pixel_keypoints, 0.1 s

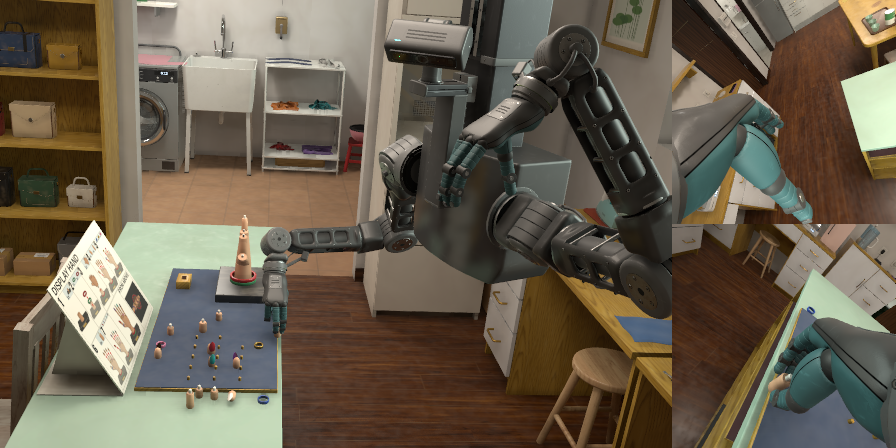R -152 269 1909, -7 94 34, 8 34 -94, 21, tips 15 28 124, 24 64 126, 7 65 125, -10 40 66. L 205 -48 1036, -7 93 35, 89 -10 44, 96, tips 15 12 123, 21 -106 124, 4 -106 125, -13 -107 122. Base. Camera 980, 7 -93 -35

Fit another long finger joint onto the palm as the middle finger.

R444588500442645498442654502t500504500i500495500m500495500r500500500 L652326500 B500500500
